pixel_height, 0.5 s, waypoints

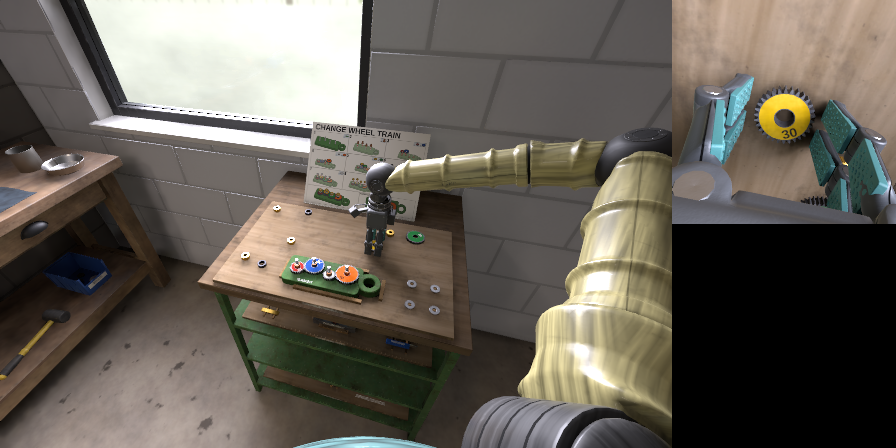R 123 644 679, 0 100 0, 27 0 96, 63. Base. Head -29 40. Camera 675, 0 64 77, 100 0 0

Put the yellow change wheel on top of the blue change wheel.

R374242032500500500443 B500500500 E500500
